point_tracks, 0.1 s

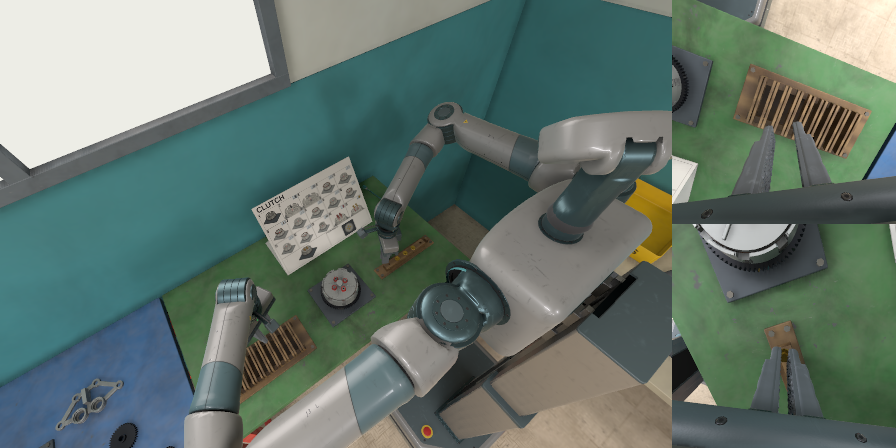R 174 123 1113, 8 60 79, -13 -78 61, 9. L -196 308 875, 7 60 80, -44 74 -51, 25. Base. Camera 1065, -8 -60 -80
0: (385.3, 238.4, 1.018)
1: (384.5, 260.7, 1.104)
2: (382.7, 253.8, 1.122)
10: (253.6, 317.0, 0.779)
11: (261.1, 339.4, 0.863)
12: (269.8, 324.9, 0.886)
base: (0.000, 0.000, 0.000)

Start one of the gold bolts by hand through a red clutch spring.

0: (369.0, 241.1, 0.970)
1: (369.7, 262.9, 1.059)
2: (367.8, 258.1, 1.071)
10: (253.2, 317.2, 0.779)
11: (260.8, 339.7, 0.863)
12: (269.5, 325.1, 0.886)
